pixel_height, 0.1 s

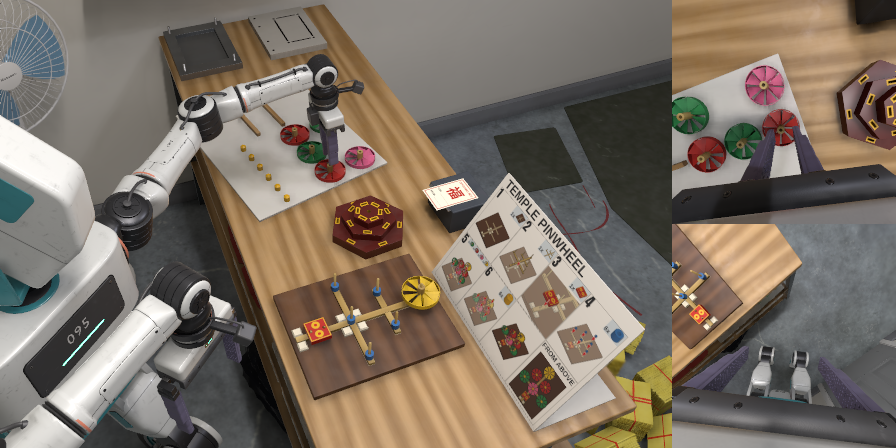R -206 924 511, 0 100 0, -44 0 -90, 128. L -20 1083 1274, 6 100 2, 36 0 -93, 33. Base. Camera 1160, 0 73 69, 100 0 0

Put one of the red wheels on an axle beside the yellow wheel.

R210387236 L329158057501500500500 B500500500
